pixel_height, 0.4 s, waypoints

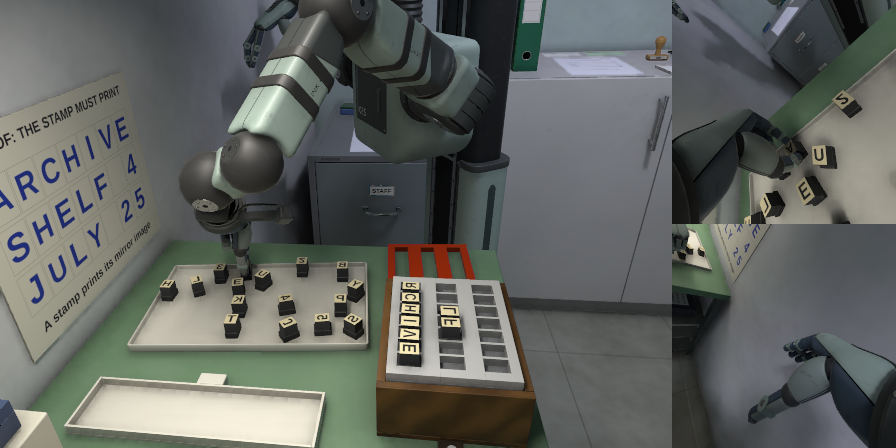R -136 175 1070, 0 100 0, -93 0 -36, 81, tips 13 -10 103, 18 89 104, 3 90 105, -11 90 102. L -158 397 632, -1 100 -1, 11 -1 -99, 6, tips 13 -26 104, 13 -53 105, 6 -36 58, -8 -34 52. Base. Camera 425, -2 47 88, 100 5 0

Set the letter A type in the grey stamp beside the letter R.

R274059251 L241243064500494500494t501492498i502508498m500500496r500500497 B500500500
